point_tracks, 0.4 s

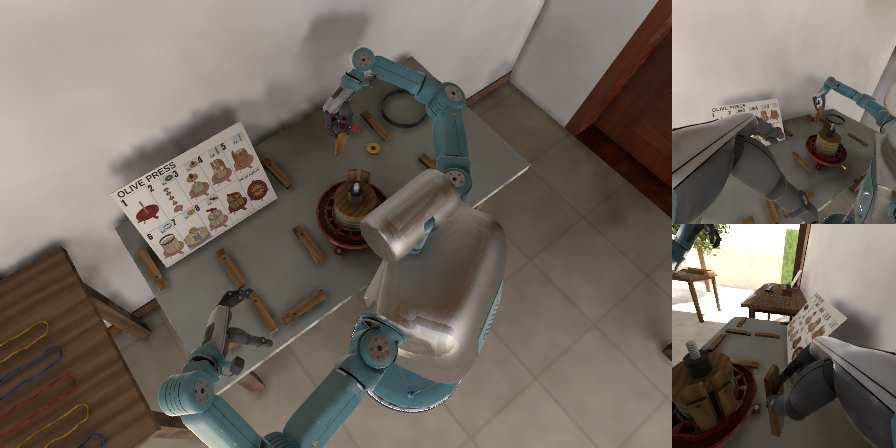R 13 -278 1393, 16 83 53, -95 29 -16, 13, tips 15 27 124, 15 65 126, 6 45 63. L -166 196 950, 63 2 78, 44 81 -38, 96, tips 15 12 123, 21 -106 124, 4 -106 125. Base. Camera 2107, 1 -43 -90
0: (332.7, 93.4, 1.329)
1: (344.4, 130.6, 1.395)
2: (334.1, 133.4, 1.390)
3: (0.015, 0.027, 0.124)
4: (0.015, 0.065, 0.126)
5: (0.006, 0.045, 0.063)
10: (206.8, 325.6, 0.856)
11: (266.3, 342.3, 0.927)
12: (245.2, 292.7, 0.972)
13: (0.015, 0.012, 0.123)
14: (0.021, -0.106, 0.124)
15: (0.004, -0.106, 0.125)
base: (0.000, 0.000, 0.000)

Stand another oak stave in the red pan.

0: (318.2, 118.6, 1.312)
1: (335.6, 154.0, 1.369)
2: (330.0, 157.1, 1.364)
3: (0.016, 0.035, 0.122)
4: (0.016, 0.056, 0.123)
10: (206.9, 325.7, 0.856)
11: (266.3, 342.3, 0.927)
12: (245.3, 292.8, 0.972)
